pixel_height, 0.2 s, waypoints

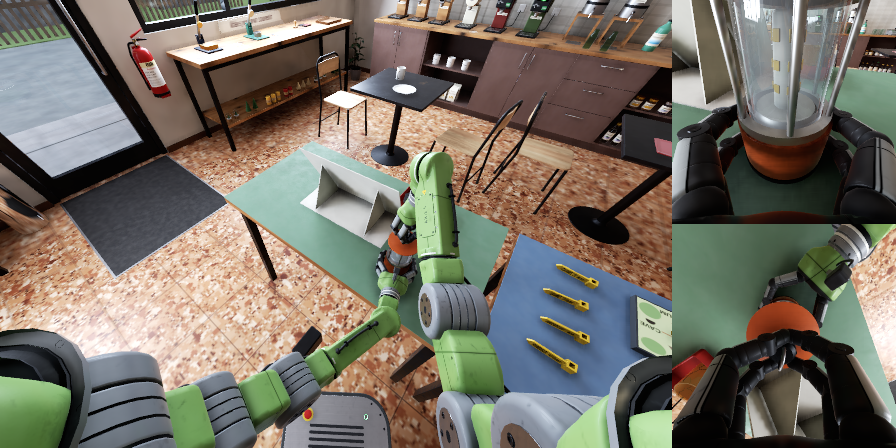R 220 592 452, 0 100 0, -94 0 -35, 0, tips 20 0 139, 18 7 143, -18 11 145, -18 -13 145. L 220 739 453, 34 21 92, 94 0 -34, 83, tips 19 51 147, 18 -48 147, -18 -49 147, -18 51 147. Base. Camera 770, 0 76 65, 100 0 0

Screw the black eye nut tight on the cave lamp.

R406234180500557500500t498505498i500476486m500472484r500530484 L396260030500500500485t500476498i499541492m499540492r499456492 B500500500
